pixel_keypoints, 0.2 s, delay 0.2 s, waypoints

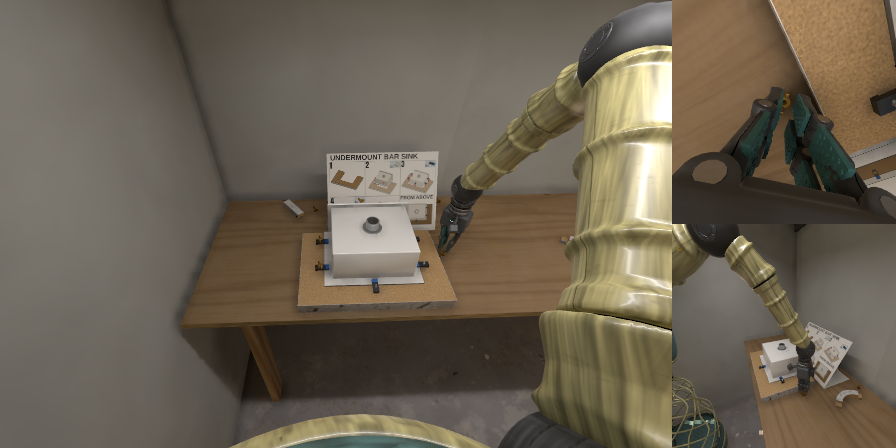R 388 67 1001, 0 75 66, -73 -45 51, 14. Base. Head -19 41. Camera 1609, 0 -75 -66

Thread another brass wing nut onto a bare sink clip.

R618493511613534510604527510 B500500499 E502503
